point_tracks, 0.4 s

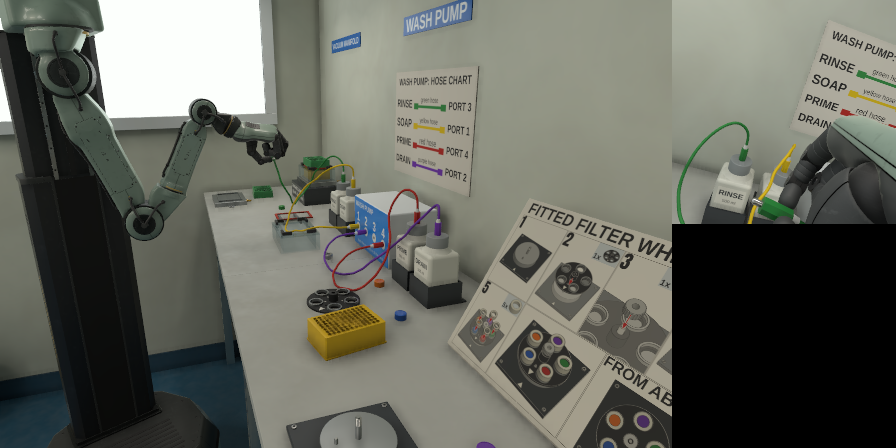R -187 -193 1403, 30 74 60, 94 -35 -4, 1, tips 22 41 128, 25 67 131, 8 54 76, -13 52 67. Base. Camera 458, -1 -96 -29
0: (258.9, 126.5, 1.331)
1: (271.2, 161.5, 1.403)
2: (277.6, 159.1, 1.403)
3: (0.022, 0.041, 0.128)
4: (0.025, 0.067, 0.131)
5: (0.008, 0.054, 0.076)
6: (-0.013, 0.052, 0.067)
base: (0.000, 0.000, 0.000)

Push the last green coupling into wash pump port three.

0: (266.4, 130.7, 1.263)
1: (282.2, 165.6, 1.338)
2: (288.2, 164.1, 1.331)
3: (0.024, 0.053, 0.123)
4: (0.027, 0.056, 0.124)
5: (0.008, 0.055, 0.076)
6: (-0.013, 0.052, 0.068)
